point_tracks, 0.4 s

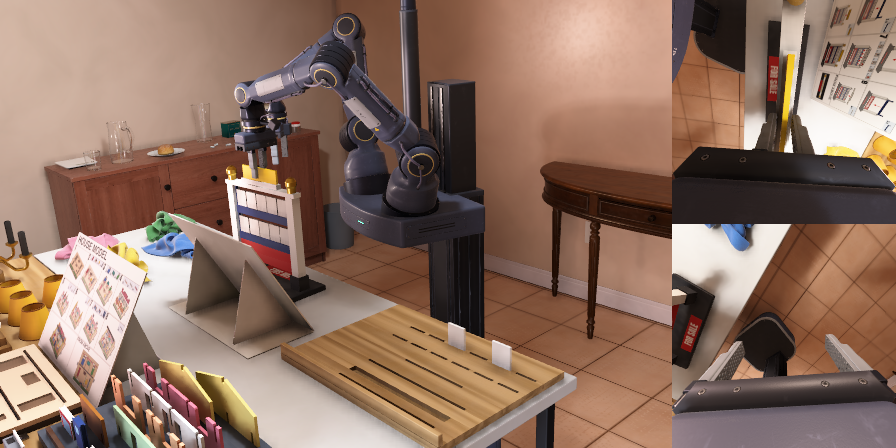R -189 -228 2294, 7 95 29, 19 -30 94, 110. L -218 -144 1908, 7 95 29, -74 25 -62, 19. Base. Camera 737, -7 -95 -29
0: (276.3, 120.9, 2.258)
1: (274.4, 160.1, 2.233)
2: (284.5, 152.2, 2.354)
10: (253.8, 130.0, 1.873)
11: (252.7, 173.5, 1.896)
12: (263.8, 170.7, 1.921)
base: (0.000, 0.000, 0.000)

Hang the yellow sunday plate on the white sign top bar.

0: (276.4, 120.9, 2.258)
1: (274.4, 160.1, 2.233)
2: (284.5, 152.2, 2.354)
10: (253.1, 123.3, 1.866)
11: (251.9, 166.9, 1.889)
12: (263.1, 164.2, 1.914)
